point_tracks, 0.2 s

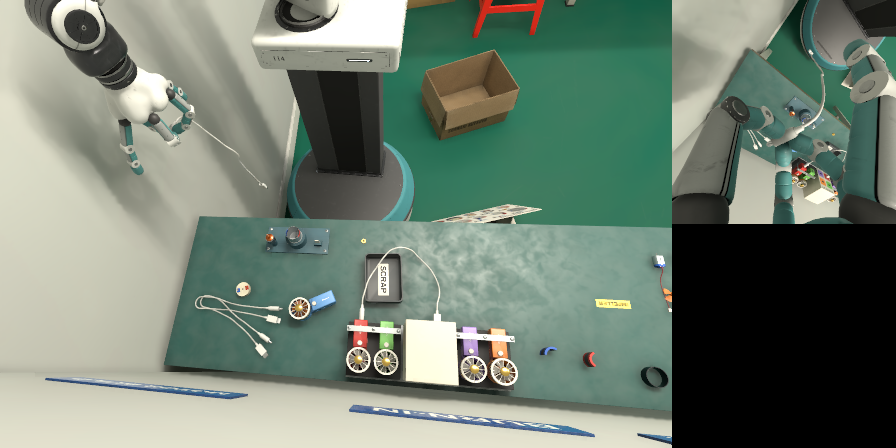R -320 -176 696, 13 38 92, 93 26 -24, 10, tips 0 -12 132, 89 -29 145, 8 11 132, -8 10 132, -89 -29 145. Base. Camera 1681, -13 -38 -92
0: (131.7, 88.7, 0.586)
1: (165.5, 131.8, 0.700)
2: (177.9, 134.8, 0.692)
3: (0.000, -0.012, 0.132)
4: (0.089, -0.029, 0.145)
5: (0.008, 0.011, 0.132)
6: (-0.008, 0.010, 0.132)
7: (-0.089, -0.029, 0.145)
base: (0.000, 0.000, 0.000)

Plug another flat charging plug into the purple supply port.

0: (142.0, 116.0, 0.613)
1: (174.4, 154.4, 0.725)
2: (182.6, 156.3, 0.720)
3: (0.000, -0.009, 0.129)
4: (0.090, -0.029, 0.145)
5: (0.006, 0.008, 0.130)
6: (-0.007, 0.007, 0.130)
